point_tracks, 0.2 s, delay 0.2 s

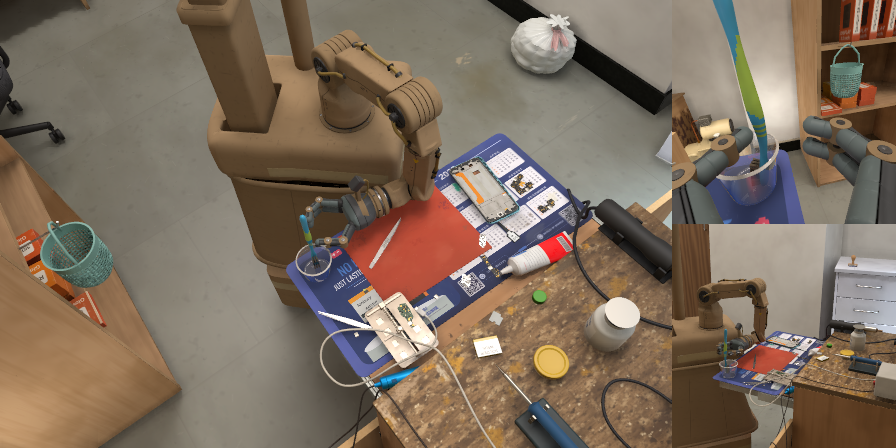R -46 12 1052, -90 39 -17, -42 -72 55, 38, tips 0 -32 116, 10 21 113, -10 21 113. Camera 981, -10 -51 -85
0: (367.4, 205.0, 1.072)
1: (317.1, 240.8, 1.036)
2: (305.1, 218.6, 1.068)
3: (0.000, -0.032, 0.116)
4: (0.010, 0.021, 0.113)
5: (-0.010, 0.021, 0.113)

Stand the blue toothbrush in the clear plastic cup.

0: (387.1, 188.7, 1.054)
1: (341.8, 235.8, 1.017)
2: (320.5, 198.3, 1.071)
3: (0.000, -0.047, 0.122)
4: (0.010, 0.047, 0.123)
5: (-0.010, 0.047, 0.123)
